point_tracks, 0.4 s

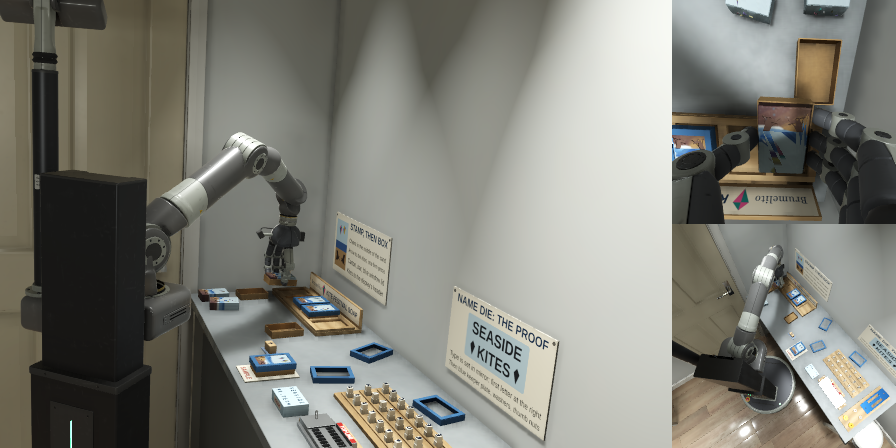R -185 171 2143, -14 97 17, -39 -22 90, 59, tips 0 -42 176, 30 40 178, 0 40 178, -30 40 178. Base. Camera 658, 7 -98 -18
0: (284.3, 239.2, 2.122)
1: (283.4, 277.5, 2.107)
2: (276.1, 270.7, 2.178)
3: (0.000, -0.042, 0.176)
4: (0.030, 0.040, 0.178)
5: (0.000, 0.040, 0.178)
6: (-0.030, 0.040, 0.178)
base: (0.000, 0.000, 0.000)

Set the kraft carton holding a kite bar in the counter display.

0: (292.7, 239.7, 2.157)
1: (290.5, 276.7, 2.149)
2: (284.5, 271.2, 2.206)
3: (0.000, -0.035, 0.175)
4: (0.030, 0.037, 0.177)
5: (0.000, 0.036, 0.177)
6: (-0.030, 0.035, 0.177)
